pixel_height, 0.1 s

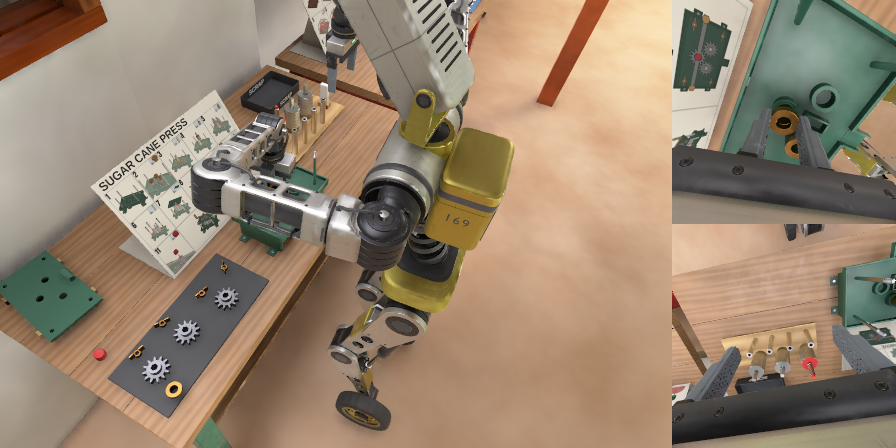R 48 669 1026, 0 100 0, -43 0 -90, 110. L -124 864 793, -1 100 3, 96 1 -27, 31. Base. Camera 975, 4 79 61, 100 -5 0

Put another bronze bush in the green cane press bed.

R341075306 L274186109488500503469 B500500500
